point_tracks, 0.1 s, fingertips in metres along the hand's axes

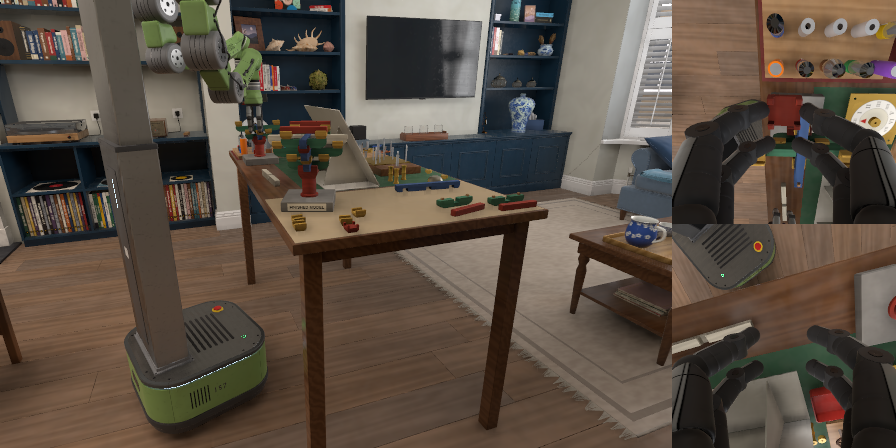R -325 -388 1613, 1 94 33, -11 -33 94, 43, tips 18 -29 147, 18 29 147, -18 30 146, -18 -29 146. L -434 -584 1886, 1 95 33, 95 -12 30, 26, tips 18 21 147, 18 -21 147, -18 -16 146, -18 16 145. Base. Camera 1158, -1 -94 -33
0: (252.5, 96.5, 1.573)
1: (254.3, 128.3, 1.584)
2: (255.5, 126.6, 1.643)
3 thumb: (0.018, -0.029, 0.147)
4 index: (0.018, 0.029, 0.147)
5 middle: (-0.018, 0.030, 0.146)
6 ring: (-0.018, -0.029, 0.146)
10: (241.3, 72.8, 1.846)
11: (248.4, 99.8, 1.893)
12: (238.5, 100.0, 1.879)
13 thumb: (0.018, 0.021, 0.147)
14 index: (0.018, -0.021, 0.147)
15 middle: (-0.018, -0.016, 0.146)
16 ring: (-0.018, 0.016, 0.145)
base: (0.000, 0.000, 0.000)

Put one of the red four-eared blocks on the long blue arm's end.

0: (251.1, 101.9, 1.556)
1: (252.8, 134.1, 1.565)
2: (254.0, 132.3, 1.624)
6 ring: (-0.018, -0.029, 0.147)
10: (247.2, 80.7, 1.832)
11: (252.7, 107.7, 1.876)
12: (245.9, 107.9, 1.867)
13 thumb: (0.018, 0.017, 0.145)
14 index: (0.018, -0.015, 0.145)
15 middle: (-0.018, -0.015, 0.146)
